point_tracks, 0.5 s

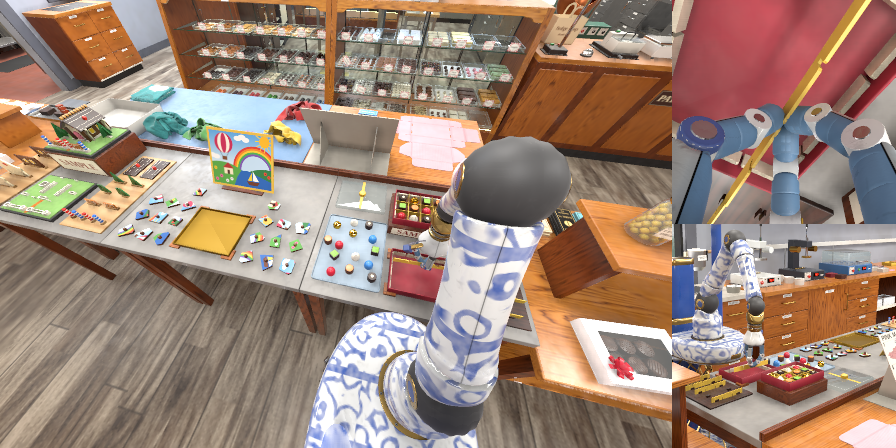R 288 126 735, 0 66 75, 23 -73 64, 1, tips 0 -8 146, 6 5 146, -7 5 145. Base. Camera 715, 0 -61 -80
0: (434.7, 239.3, 0.645)
1: (422.7, 264.0, 0.729)
2: (422.6, 258.8, 0.742)
3: (0.000, -0.008, 0.146)
4: (0.006, 0.005, 0.146)
5: (-0.007, 0.005, 0.145)
base: (0.000, 0.000, 0.000)

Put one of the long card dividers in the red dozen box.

0: (433.6, 241.6, 0.652)
1: (421.0, 265.4, 0.737)
2: (420.9, 260.3, 0.750)
3: (0.000, 0.001, 0.141)
4: (-0.002, -0.002, 0.141)
5: (0.001, -0.001, 0.140)
base: (0.000, 0.000, 0.001)
